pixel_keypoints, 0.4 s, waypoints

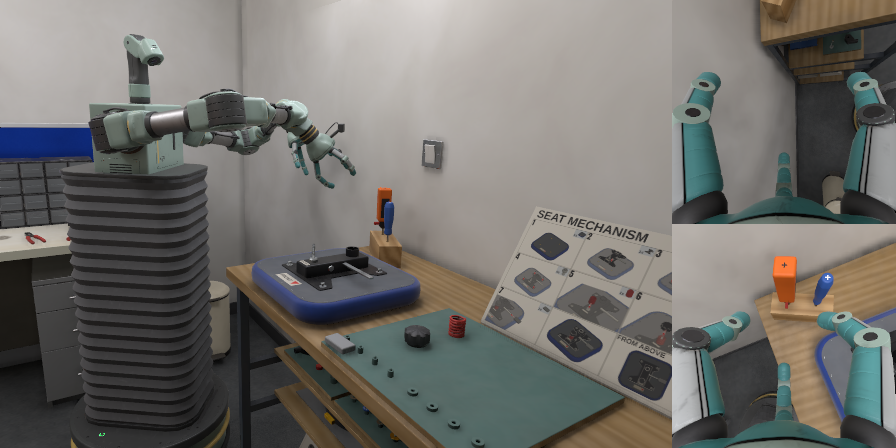R 23 -159 1516, 64 69 34, -23 59 -77, 85, tips 0 -51 146, 43 25 147, -43 25 147. L -94 -231 1822, 45 88 -14, -57 17 -80, 142, tips 0 82 147, 71 -41 147, -71 -41 147. Base. Camera 479, 3 -97 -24

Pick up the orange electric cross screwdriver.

R490407521518436519520447501t500501500i501500500m500500500 L461368500461411500487406500 B500500500
